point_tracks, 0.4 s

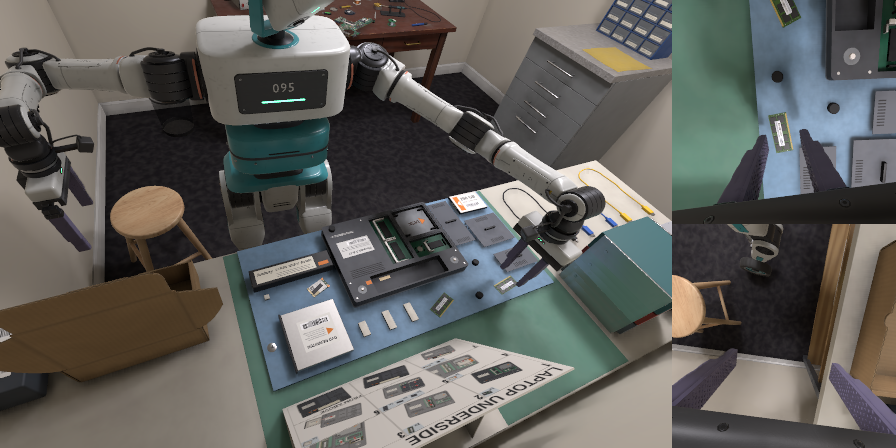R -575 -4 778, -9 63 77, 37 74 -56, 128. L 451 124 862, -9 63 77, -46 -71 52, 44. Base. Camera 1631, 9 -63 -77
0: (54.5, 183.4, 0.685)
1: (84.4, 198.5, 0.820)
2: (81.6, 246.5, 0.737)
10: (539.7, 244.4, 0.770)
11: (504.0, 262.1, 0.879)
12: (522.7, 282.1, 0.846)
base: (0.000, 0.000, 0.000)

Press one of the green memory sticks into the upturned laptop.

10: (538.3, 249.6, 0.781)
11: (503.0, 266.5, 0.890)
12: (522.0, 286.1, 0.858)
